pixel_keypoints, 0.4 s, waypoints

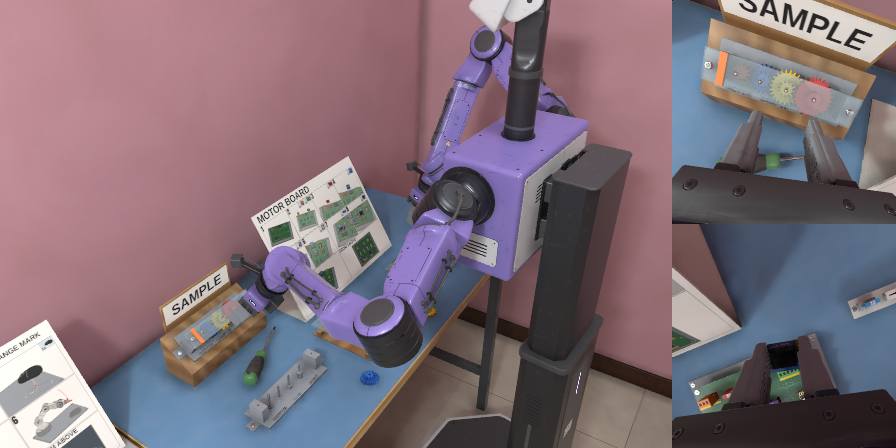R 238 -19 1774, -19 69 70, 73 -37 57, 31. L -211 199 1352, -54 53 65, 44 -48 76, 45. Base. Camera 987, -4 -86 -51

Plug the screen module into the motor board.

R598458474584501486597497474 L431593500 B500500500
